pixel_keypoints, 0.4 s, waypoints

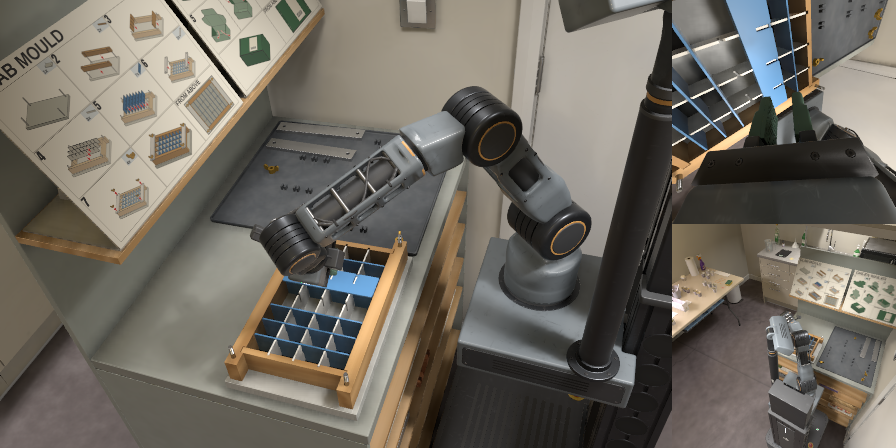R -16 66 1124, 28 18 94, 20 -97 13, 22. Base. Camera 968, -10 -74 -67

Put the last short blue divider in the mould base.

R472604534493614534496581528 B500500500
